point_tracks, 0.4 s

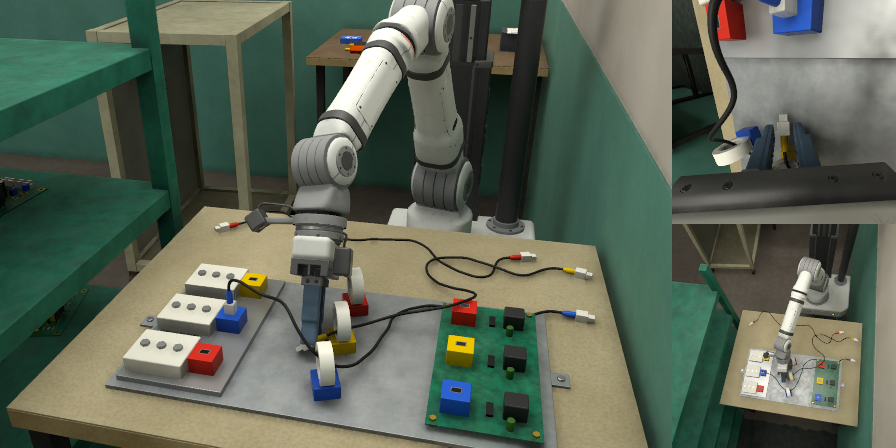R -31 141 809, -7 99 -12, 13 13 98, 22. Base. Camera 519, 0 -89 -45
0: (317.6, 240.2, 0.823)
1: (307.7, 334.5, 0.788)
2: (313.1, 333.0, 0.829)
base: (0.000, 0.000, 0.000)

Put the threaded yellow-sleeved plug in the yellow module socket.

0: (317.5, 240.1, 0.823)
1: (309.1, 334.1, 0.799)
2: (311.7, 333.4, 0.819)
